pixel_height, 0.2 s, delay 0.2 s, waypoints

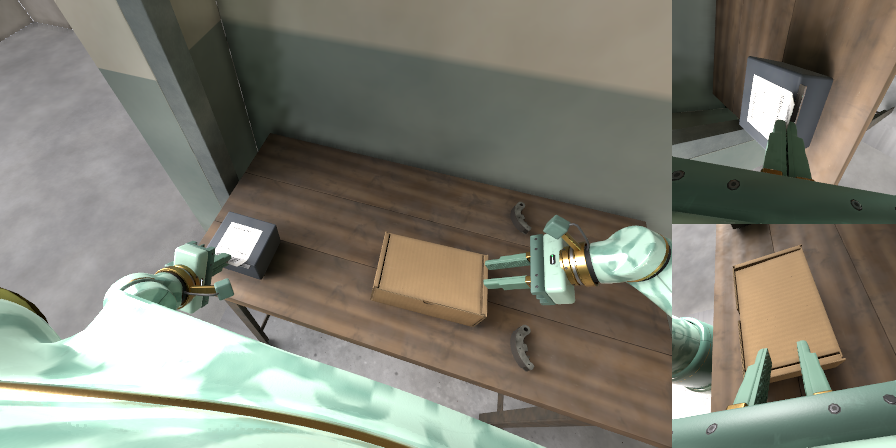R 294 560 248, -66 73 20, 31 1 95, 30. L -227 588 291, 22 69 69, -22 72 -66, 0. Base. Head 19 57. Camera 684, 0 84 54, 100 0 0

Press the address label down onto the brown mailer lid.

R491273124 L222259100498499499501 B500500500 E501499
